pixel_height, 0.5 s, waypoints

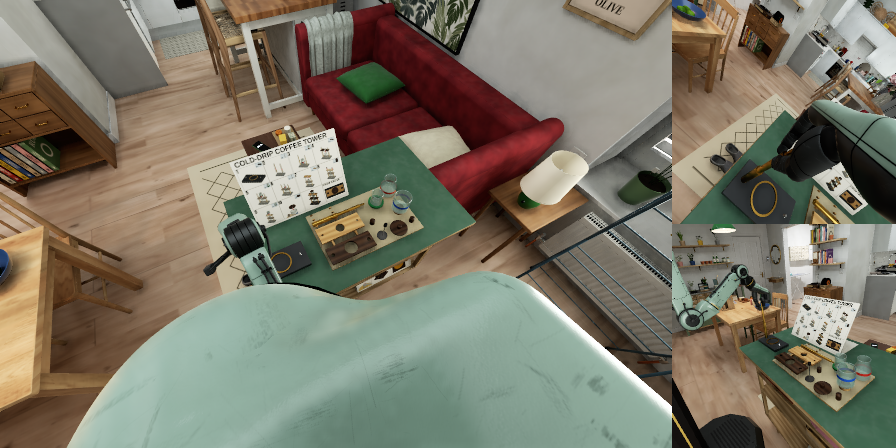R -285 712 334, -1 100 0, -60 0 80, 0, tips 22 44 149, 22 69 150, 8 53 87, -13 49 79. Camera 953, 0 86 50, 100 0 0

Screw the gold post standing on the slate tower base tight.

R242246240500500499506t490495500i507504500m500500502r500500500
